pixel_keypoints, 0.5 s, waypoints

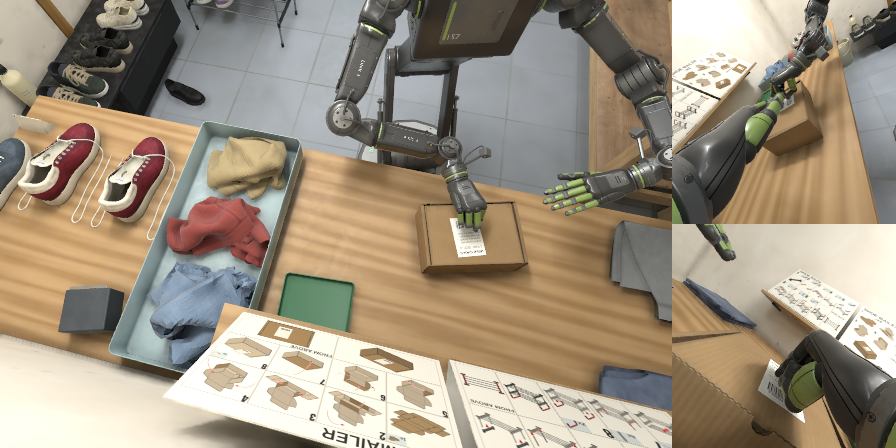R 376 12 1023, 21 86 47, 20 43 -88, 0, tips 21 43 81, 18 45 123, 6 43 74, -10 40 66, -22 39 60. L 618 -69 1002, -30 39 87, 93 -8 35, 27, tips 55 -104 74, 27 -141 100, 4 -150 106, -18 -145 97, -40 -123 85. Base. Camera 1078, -1 -34 -94

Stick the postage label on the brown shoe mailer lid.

R637472491637528491641533491t500501500i500502500m500500500r500500500l500500500 L772426500737459501723461498i500497496m500497496r500500500l500500500 B500500500
